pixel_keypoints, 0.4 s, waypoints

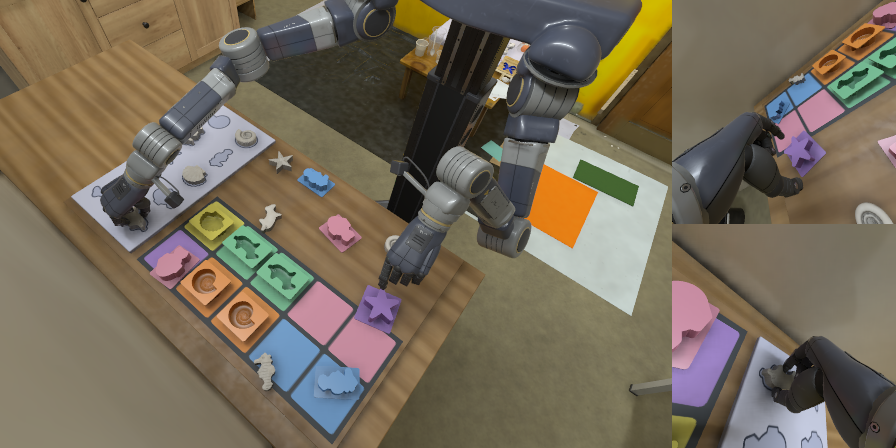R -475 -14 853, -22 35 91, -78 50 -38, 12, tips 15 28 124, 15 65 126, 7 44 64, -10 42 58, -22 41 52. L 118 91 720, -5 53 84, 61 -65 45, 45, tips 15 -5 124, 15 -88 126, 6 -43 74, -10 -41 66, -21 -39 59. Base. Camera 783, 6 -53 -84

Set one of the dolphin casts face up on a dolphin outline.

R283458501308484503292496500t500497500i500503500m500500500r500500500l501499500 L571522500567548502548586498t500501500i500500500m500500500r500500500l499500500
